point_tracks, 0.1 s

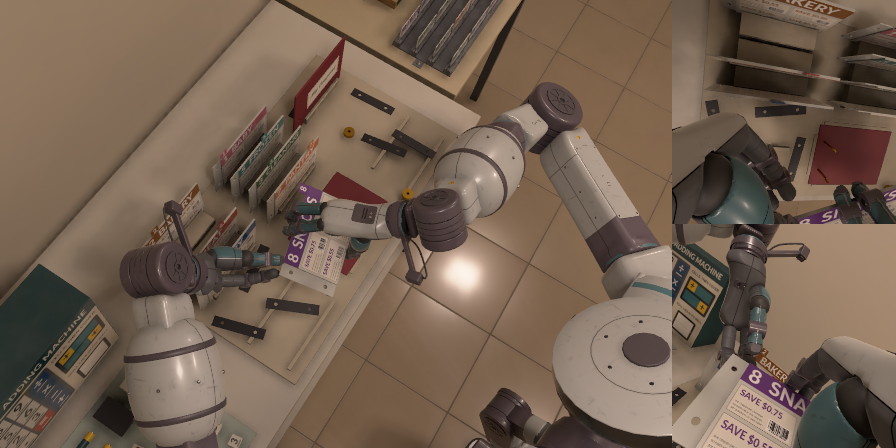R -26 29 1301, -42 29 86, -87 -41 -28, 106, tips 21 -3 153, 30 123 155, 6 122 154. L -119 71 1252, 91 -7 42, 38 -30 -87, 16, tips 21 -40 153, 30 -76 155, 6 -76 155. Base. Camera 1386, 9 -41 -91
0: (348.9, 219.5, 1.197)
1: (350.0, 251.9, 1.318)
2: (291.2, 224.8, 1.283)
3: (0.021, -0.003, 0.153)
4: (0.030, 0.123, 0.155)
5: (0.006, 0.122, 0.154)
10: (203.3, 268.6, 1.202)
11: (271.9, 259.7, 1.236)
12: (266.1, 264.7, 1.267)
13: (0.021, -0.040, 0.153)
14: (0.030, -0.076, 0.155)
15: (0.006, -0.076, 0.155)
base: (0.000, 0.000, 0.000)

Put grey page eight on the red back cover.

0: (349.2, 216.7, 1.206)
1: (348.6, 247.7, 1.325)
2: (297.0, 223.2, 1.297)
3: (0.022, 0.008, 0.155)
4: (0.030, 0.117, 0.156)
5: (0.006, 0.118, 0.154)
10: (194.0, 269.2, 1.182)
11: (262.7, 264.4, 1.228)
12: (254.7, 267.8, 1.258)
